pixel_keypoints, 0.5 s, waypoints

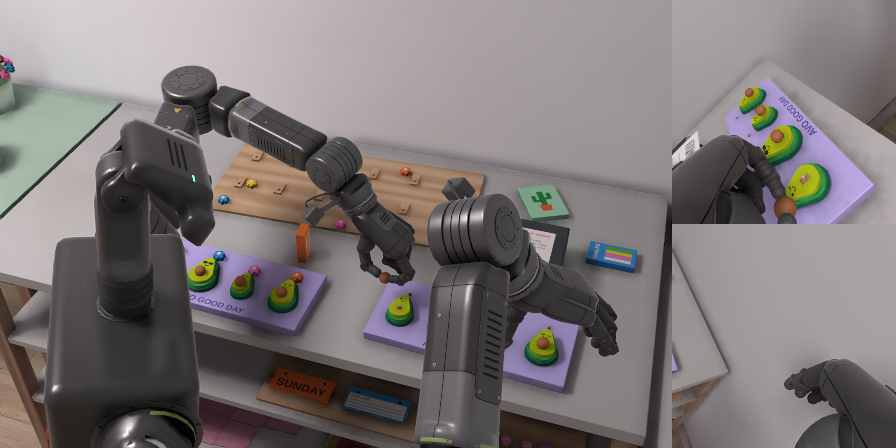R 239 133 940, 3 78 63, 98 -16 14, 96, tips 15 -12 123, 21 106 124, 4 106 125, -13 107 122, -28 104 102. L 85 95 1400, 2 77 63, -86 -30 40, 6, tips 18 -32 106, 18 -61 108, 7 -45 63, -10 -42 56, -22 -41 51. Base. Camera 1034, -3 -77 -63

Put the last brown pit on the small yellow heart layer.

R721557500 L565518480558598480568603482t500494497i501508496m500500500r500500500l501501501 B500500500
